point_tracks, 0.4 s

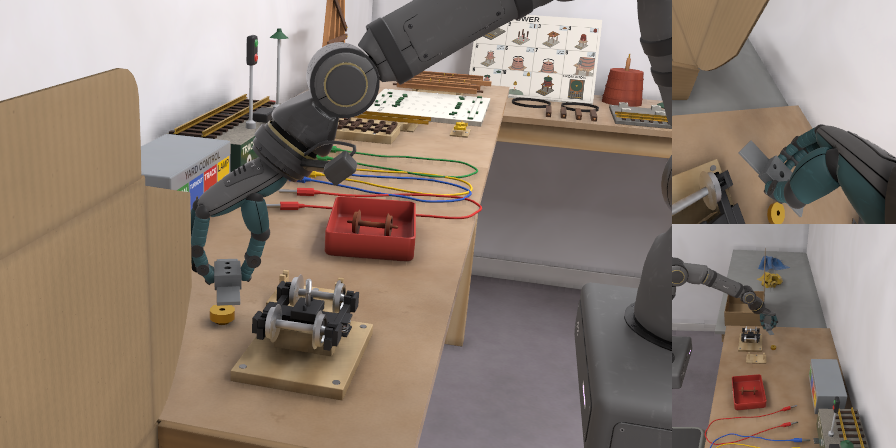R -105 46 793, -4 94 35, -99 1 -15, 20, tips 12 24 104, 17 57 105, 4 58 105. Base. Camera 404, 5 -94 -34
0: (227.7, 151.8, 0.751)
1: (248.6, 269.4, 0.796)
2: (207.1, 270.2, 0.790)
3: (0.012, 0.024, 0.104)
4: (0.017, 0.057, 0.105)
5: (0.004, 0.058, 0.105)
base: (0.000, 0.000, 0.000)

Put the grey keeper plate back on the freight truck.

0: (309.1, 136.6, 0.740)
1: (317.5, 259.0, 0.779)
2: (292.0, 255.6, 0.784)
3: (0.015, 0.046, 0.096)
4: (0.017, 0.042, 0.100)
5: (0.004, 0.050, 0.102)
